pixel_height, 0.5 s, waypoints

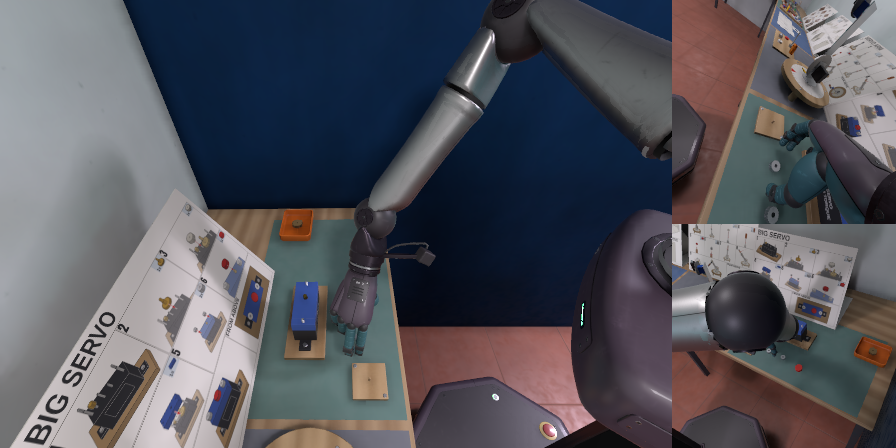R 35 583 302, 0 100 -1, -34 -1 -94, 59, tips 15 10 124, 23 83 125, 7 84 125, -10 40 66, -22 39 60. Base. Camera 616, -2 69 73, 100 3 0

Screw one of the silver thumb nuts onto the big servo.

R359331030500500500475t500513500i500487500m500487500r500500499l500500500 B500500500
